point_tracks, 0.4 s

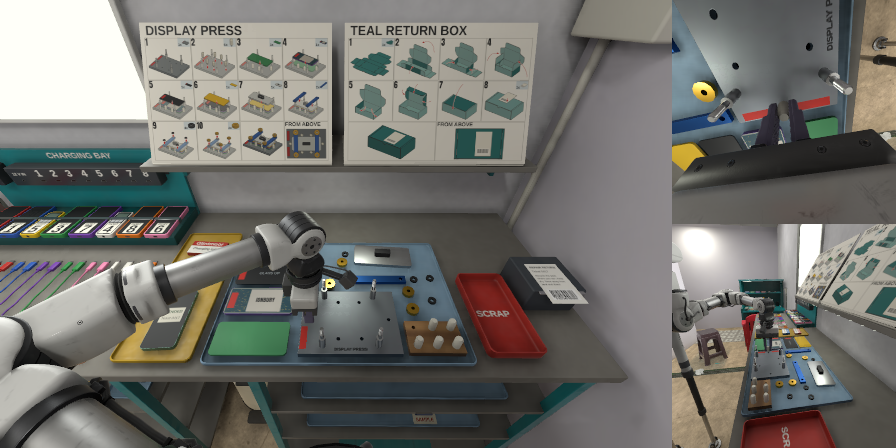R -58 195 591, 0 79 61, 0 61 -79, 15. Base. Head 0 38. Camera 562, 0 -79 -62
0: (304.8, 275.3, 0.517)
1: (309.2, 305.3, 0.605)
2: (307.9, 319.2, 0.577)
base: (0.000, 0.000, 0.000)
head: (0.001, 0.665)

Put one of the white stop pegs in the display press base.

0: (305.2, 278.8, 0.524)
1: (309.4, 309.6, 0.608)
2: (308.4, 320.2, 0.587)
